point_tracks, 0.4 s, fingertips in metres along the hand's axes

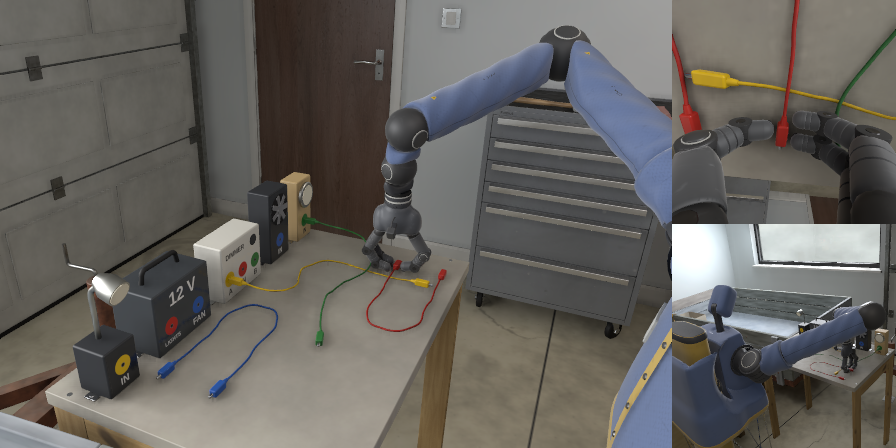R 143 105 1371, 2 86 51, -94 -15 30, 20, tips 0 -24 159, 15 19 159, -15 19 160. Base. Camera 667, 2 -91 -42
0: (396.2, 223.7, 1.310)
1: (402.8, 268.3, 1.365)
2: (386.5, 265.4, 1.377)
3 thumb: (0.000, -0.024, 0.159)
4 index: (0.015, 0.019, 0.159)
5 middle: (-0.015, 0.019, 0.160)
base: (0.000, 0.000, 0.000)

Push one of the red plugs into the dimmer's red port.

0: (396.3, 224.4, 1.311)
1: (400.5, 268.4, 1.367)
2: (389.3, 266.4, 1.376)
3 thumb: (0.000, -0.017, 0.159)
4 index: (0.015, 0.013, 0.160)
5 middle: (-0.015, 0.011, 0.160)
